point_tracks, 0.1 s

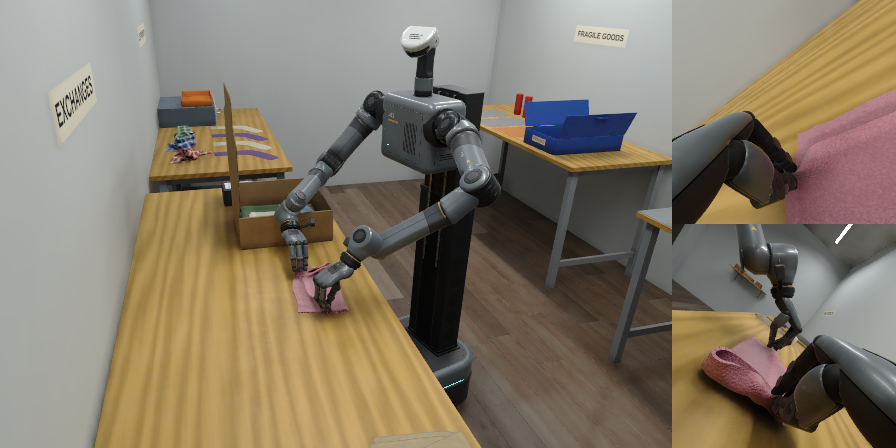R -109 141 1682, 13 99 -9, 22 -12 -97, 0, tips 16 34 123, 24 49 124, 6 49 125, -13 48 121. L -34 230 1498, -10 93 37, 88 -9 47, 0, tips 17 -34 123, 24 -50 125, 6 -49 125, -13 -47 121. Base. Camera 860, 1 -91 -41
0: (297.5, 229.8, 1.693)
1: (301.3, 266.0, 1.692)
2: (302.3, 265.8, 1.673)
3: (0.016, 0.034, 0.123)
4: (0.024, 0.049, 0.124)
5: (0.006, 0.049, 0.125)
6: (-0.013, 0.048, 0.121)
10: (327.3, 264.8, 1.454)
11: (326.6, 301.0, 1.503)
12: (320.5, 302.1, 1.493)
13: (0.017, -0.034, 0.123)
14: (0.024, -0.050, 0.125)
15: (0.006, -0.049, 0.125)
16: (-0.013, -0.047, 0.121)
base: (0.000, 0.000, 0.000)

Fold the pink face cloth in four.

0: (297.6, 229.8, 1.694)
1: (301.4, 266.0, 1.693)
2: (302.4, 265.8, 1.673)
3: (0.021, 0.066, 0.108)
4: (0.022, 0.028, 0.113)
5: (0.006, 0.038, 0.119)
6: (-0.013, 0.047, 0.121)
10: (327.4, 265.1, 1.454)
11: (327.1, 301.2, 1.503)
12: (321.0, 302.4, 1.494)
13: (0.021, -0.066, 0.108)
14: (0.022, -0.028, 0.113)
15: (0.006, -0.038, 0.118)
16: (-0.013, -0.048, 0.121)
